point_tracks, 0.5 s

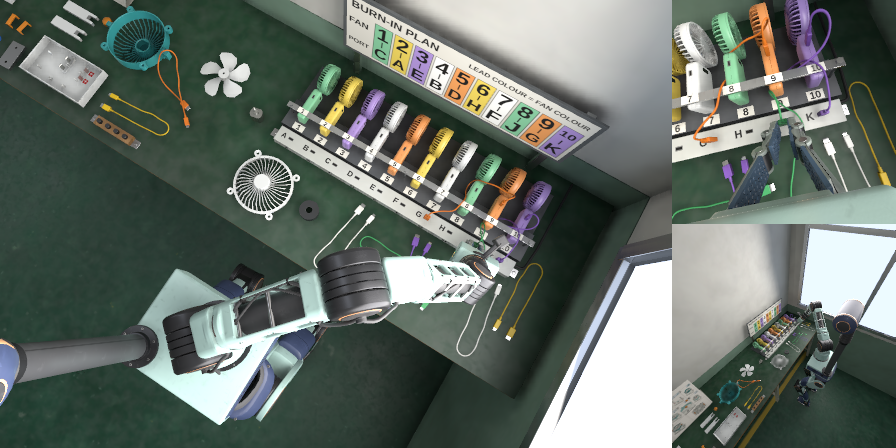R 351 63 1164, 30 -19 93, 85 50 -17, 15. Base. Camera 1232, -1 -20 -98
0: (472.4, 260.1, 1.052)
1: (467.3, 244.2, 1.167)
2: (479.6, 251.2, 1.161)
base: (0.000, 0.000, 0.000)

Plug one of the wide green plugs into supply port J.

0: (468.7, 264.8, 1.066)
1: (469.9, 246.8, 1.175)
2: (476.9, 250.9, 1.171)
